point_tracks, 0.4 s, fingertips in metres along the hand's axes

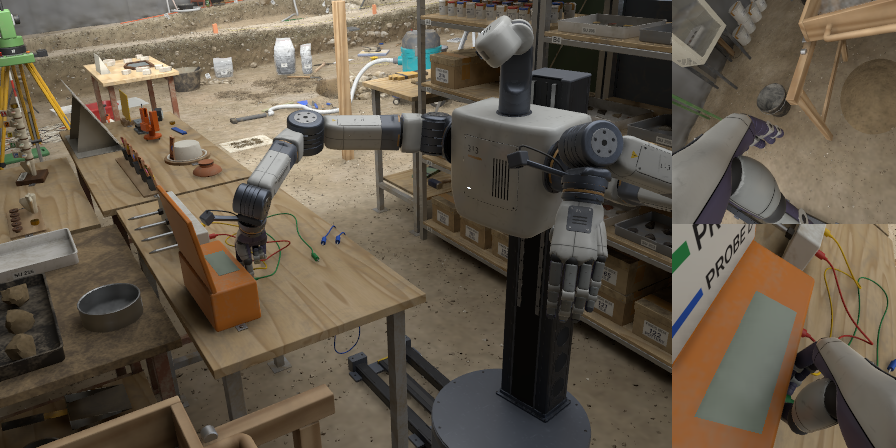R -212 129 1542, 9 98 17, -28 -13 95, 7, tips 10 36 124, 24 56 125, 5 59 125, -10 43 56, -22 41 51. L 342 98 989, 4 83 56, 30 -54 78, 96, tips 15 12 123, 21 -106 124, 4 -106 125, -13 -107 122, -28 -104 102. Base. Camera 1600, -7 -91 -42
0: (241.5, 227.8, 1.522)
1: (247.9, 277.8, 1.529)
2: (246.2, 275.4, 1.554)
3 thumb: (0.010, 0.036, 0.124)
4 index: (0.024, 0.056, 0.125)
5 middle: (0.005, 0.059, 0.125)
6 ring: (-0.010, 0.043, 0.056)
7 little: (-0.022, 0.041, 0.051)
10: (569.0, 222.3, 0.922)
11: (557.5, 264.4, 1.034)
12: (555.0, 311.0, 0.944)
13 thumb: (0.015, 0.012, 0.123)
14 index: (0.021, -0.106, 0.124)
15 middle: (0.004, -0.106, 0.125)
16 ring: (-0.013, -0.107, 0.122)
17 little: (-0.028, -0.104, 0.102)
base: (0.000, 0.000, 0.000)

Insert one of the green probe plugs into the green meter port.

0: (238.9, 229.3, 1.518)
1: (244.2, 279.3, 1.527)
2: (243.2, 277.5, 1.547)
3 thumb: (0.020, 0.063, 0.112)
4 index: (0.021, 0.041, 0.119)
5 middle: (0.005, 0.045, 0.118)
6 ring: (-0.011, 0.044, 0.055)
7 little: (-0.021, 0.041, 0.052)
10: (568.3, 223.4, 0.921)
11: (556.9, 265.3, 1.034)
12: (554.4, 312.1, 0.943)
